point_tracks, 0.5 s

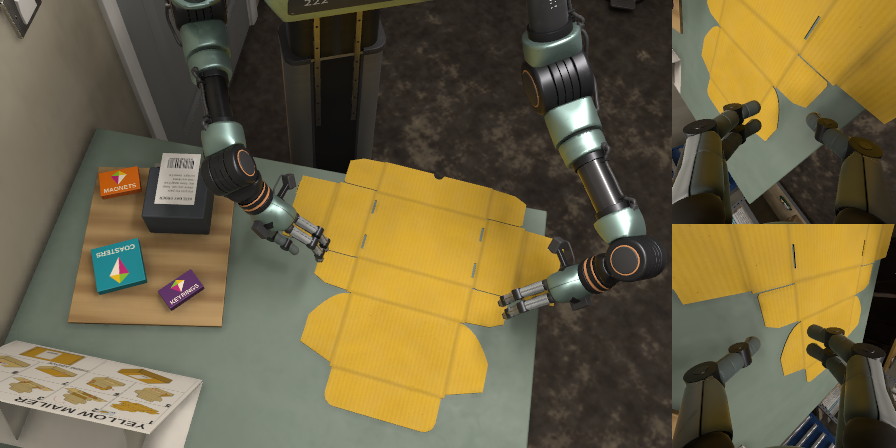R -55 48 1308, 52 58 63, 76 3 -65, 51, tips 0 -35 145, 12 33 146, -12 33 146. L 328 146 1257, -59 39 71, 77 -1 64, 50, tips 0 34 146, 12 -33 147, -12 -33 147. Base. Camera 1278, 1 -44 -90
0: (268.1, 210.5, 1.233)
1: (291.6, 247.6, 1.332)
2: (319.6, 249.7, 1.285)
3: (0.000, -0.035, 0.145)
4: (0.012, 0.033, 0.146)
5: (-0.012, 0.033, 0.146)
10: (574.0, 282.3, 1.172)
11: (530.0, 303.1, 1.280)
12: (506.7, 306.6, 1.235)
13: (0.000, 0.034, 0.146)
14: (0.012, -0.033, 0.147)
15: (-0.012, -0.033, 0.147)
base: (0.000, 0.000, 0.000)

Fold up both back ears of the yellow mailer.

0: (277.9, 207.7, 1.253)
1: (305.4, 245.4, 1.343)
2: (325.8, 247.4, 1.305)
3: (0.000, -0.029, 0.145)
4: (0.012, 0.028, 0.146)
5: (-0.012, 0.028, 0.146)
10: (576.0, 280.3, 1.198)
11: (527.9, 304.1, 1.295)
12: (510.9, 299.8, 1.265)
13: (0.000, 0.026, 0.145)
14: (0.012, -0.027, 0.146)
15: (-0.012, -0.027, 0.146)
